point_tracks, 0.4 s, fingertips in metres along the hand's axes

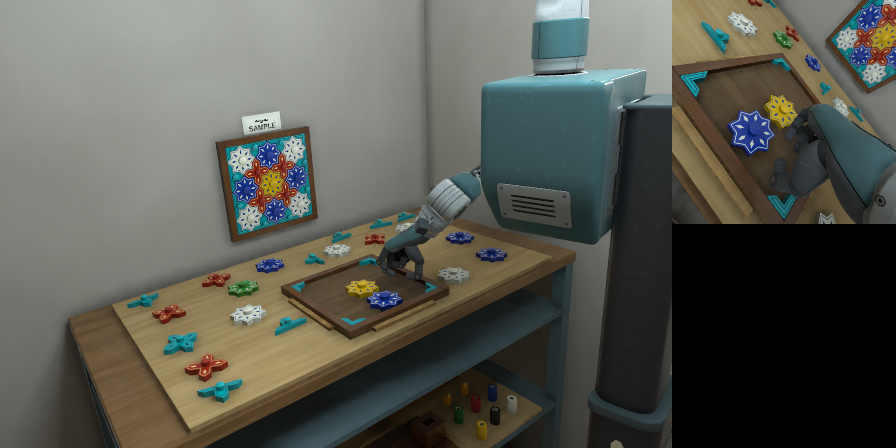R 151 127 1176, 5 94 32, -86 -12 50, 16, tips 17 25 107, 17 69 108, 6 43 71, -10 41 62, -22 40 56. Base. Camera 580, -8 -94 -33
0: (399.3, 229.2, 1.137)
1: (407.1, 279.3, 1.167)
2: (392.9, 276.5, 1.185)
3 thumb: (0.017, 0.025, 0.107)
4 index: (0.017, 0.069, 0.108)
5 middle: (0.006, 0.043, 0.071)
6 ring: (-0.010, 0.041, 0.062)
7 little: (-0.022, 0.040, 0.056)
base: (0.000, 0.000, 0.000)

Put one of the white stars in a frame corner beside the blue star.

0: (428.5, 219.0, 1.183)
1: (435.8, 267.7, 1.211)
2: (422.5, 264.6, 1.233)
4 index: (0.017, 0.068, 0.108)
5 middle: (0.006, 0.043, 0.073)
6 ring: (-0.010, 0.040, 0.066)
7 little: (-0.022, 0.040, 0.058)
